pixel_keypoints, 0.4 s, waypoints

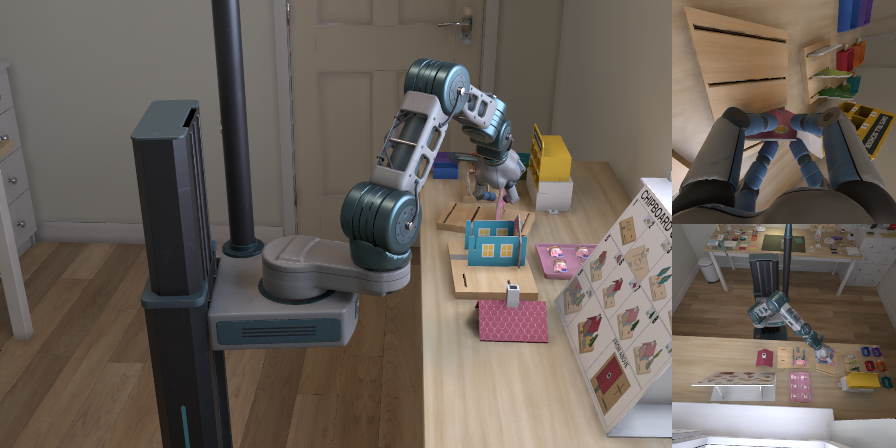R 399 -83 1964, 26 44 86, 84 -54 2, 30, tips 0 -25 157, 25 0 157, 0 24 158, -24 0 157. Base. Camera 856, -2 -91 -42

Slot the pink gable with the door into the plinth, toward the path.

R658410501656455501669441500t500505500i495500500m500495500r505500500
